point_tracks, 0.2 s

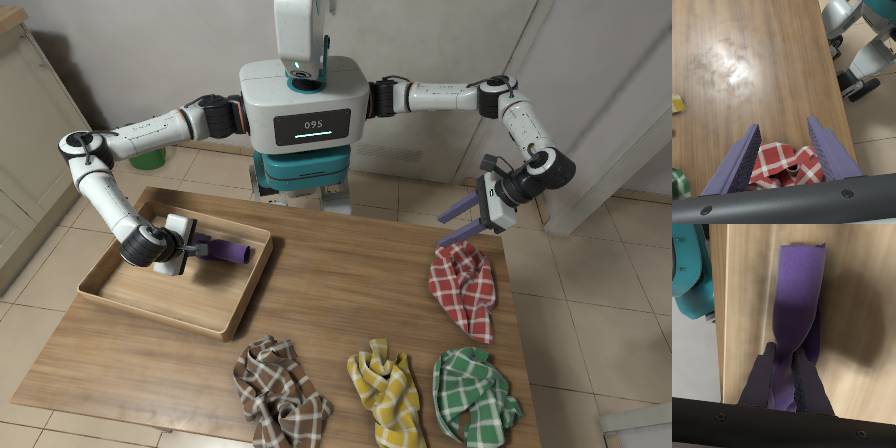R -347 51 893, 5 3 100, -25 97 -2, 22. L 258 15 808, -51 45 73, 16 -79 59, 60. Base. Camera 800, 6 -59 -80
0: (179.7, 243.5, 0.773)
1: (204.7, 234.5, 0.894)
2: (200.5, 250.1, 0.893)
10: (485.8, 204.5, 0.721)
11: (443.0, 216.0, 0.832)
12: (444.1, 243.1, 0.785)
base: (0.000, 0.000, 0.000)

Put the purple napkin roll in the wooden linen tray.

0: (180.3, 242.0, 0.774)
1: (205.7, 231.0, 0.894)
2: (200.3, 251.1, 0.893)
10: (485.8, 204.6, 0.721)
11: (443.0, 216.1, 0.833)
12: (444.1, 243.2, 0.785)
